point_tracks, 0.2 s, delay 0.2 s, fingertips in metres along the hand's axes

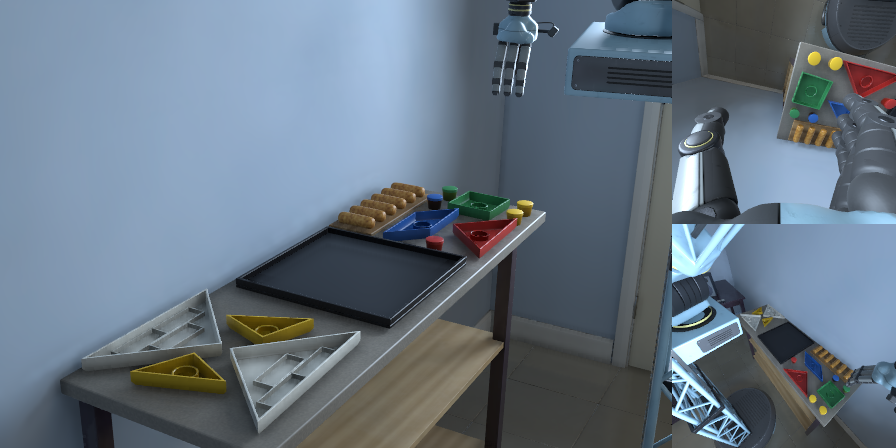R 476 -380 2369, -1 94 35, -36 32 -87, 152, tips 0 -89 176, 30 87 179, 0 87 179, -30 87 179. Camera 805, 0 -94 -35
0: (516.8, 35.2, 2.327)
1: (519.2, 74.9, 2.445)
2: (507.0, 86.8, 2.294)
3 thumb: (0.000, -0.089, 0.176)
4 index: (0.030, 0.087, 0.179)
5 middle: (0.000, 0.087, 0.179)
6 ring: (-0.030, 0.087, 0.179)

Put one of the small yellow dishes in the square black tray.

0: (502.5, 36.0, 2.257)
1: (504.2, 77.8, 2.362)
2: (493.8, 88.1, 2.237)
3 thumb: (0.000, -0.075, 0.176)
4 index: (0.030, 0.069, 0.178)
5 middle: (0.000, 0.069, 0.178)
6 ring: (-0.030, 0.069, 0.178)
